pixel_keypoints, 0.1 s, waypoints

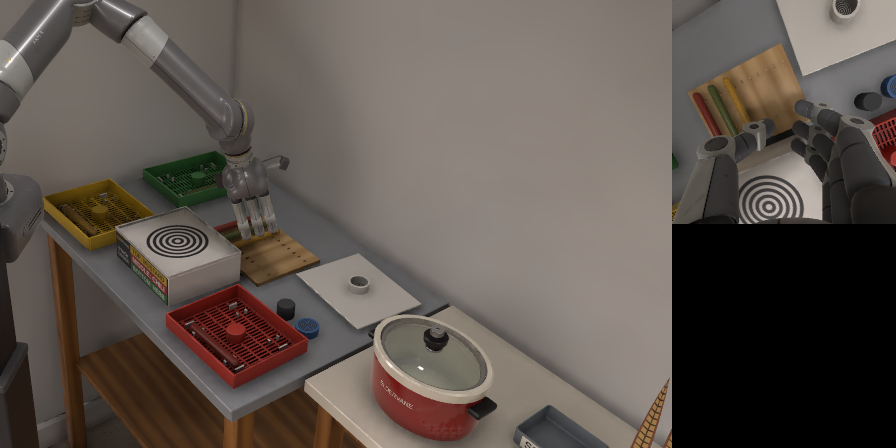R -180 -3 1827, 15 77 62, 21 59 -78, 22, tips 0 -24 176, 30 22 178, 0 22 178, -30 22 178. Base. Camera 1085, 10 -85 -51

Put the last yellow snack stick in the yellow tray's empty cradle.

R421418537424474532430486536t500500500i500500500m500500500r500500500 B501500500
